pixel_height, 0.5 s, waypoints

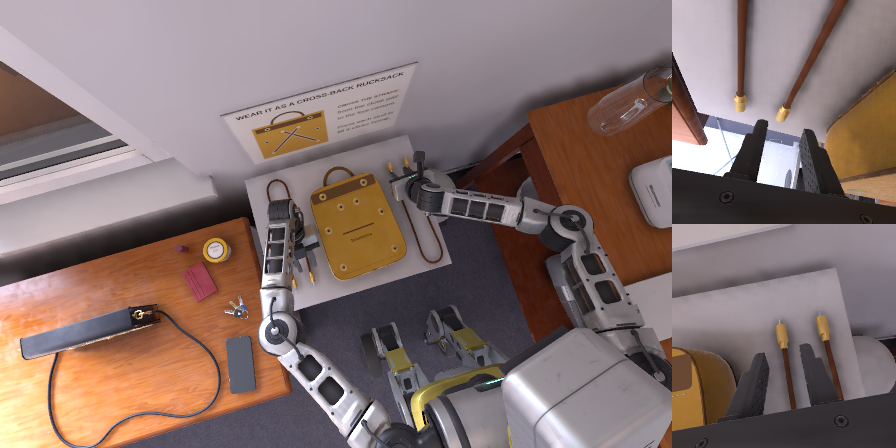R 185 1000 309, -21 81 55, 94 0 35, 32. L -83 1008 45, 22 79 -57, 93 0 36, 33. Base. Camera 1065, 0 99 16, 100 0 0

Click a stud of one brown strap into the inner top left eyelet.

R397173056504494502500 L306264055500500500500
